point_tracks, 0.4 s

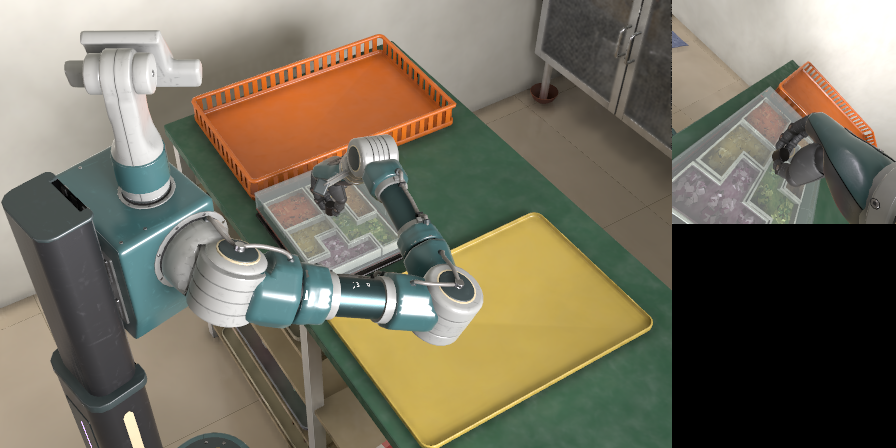R -10 -34 1786, 2 69 72, -63 -55 55, 14, tips 14 33 124, 23 62 125, 6 62 125, -10 43 56, -22 42 51. Base. Camera 1338, -2 -70 -72
0: (328.1, 159.6, 1.699)
1: (335.4, 210.2, 1.776)
2: (324.4, 200.7, 1.795)
3: (0.014, 0.033, 0.124)
4: (0.023, 0.062, 0.125)
5: (0.006, 0.062, 0.125)
6: (-0.010, 0.043, 0.056)
7: (-0.022, 0.042, 0.051)
base: (0.000, 0.000, 0.000)

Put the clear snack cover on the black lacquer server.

0: (328.1, 163.8, 1.705)
1: (333.1, 212.2, 1.787)
2: (326.6, 206.5, 1.798)
3: (0.016, 0.046, 0.120)
4: (0.022, 0.055, 0.123)
5: (0.006, 0.054, 0.122)
6: (-0.010, 0.042, 0.056)
7: (-0.021, 0.042, 0.051)
